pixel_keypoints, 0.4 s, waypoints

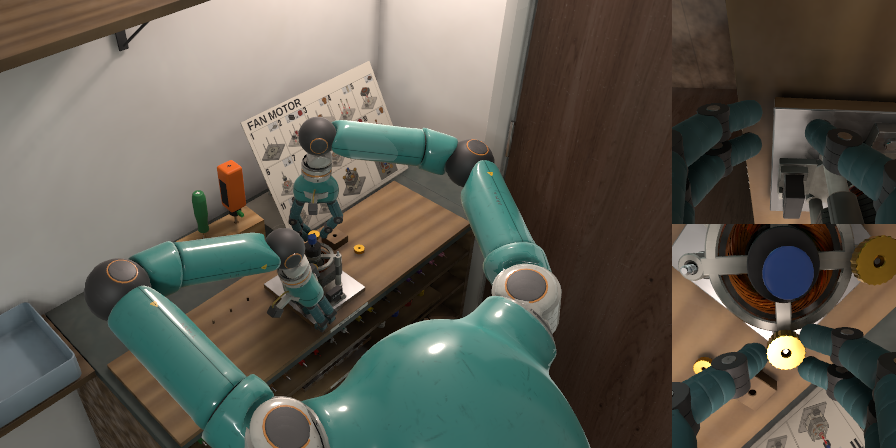R -44 16 1410, -4 77 64, -100 -4 -2, 19, tips 0 -19 145, 12 18 147, -12 16 147. L -44 182 1351, 20 59 78, -70 -47 53, 26, tips 0 22 145, 12 -21 146, -12 -22 146. Base. Camera 1046, -1 -77 -64

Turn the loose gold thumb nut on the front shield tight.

R480432495490502495467501495t500495499i500506499m500507499 L462594506469631505486652502t500502502i500501500m500500500 B500500500
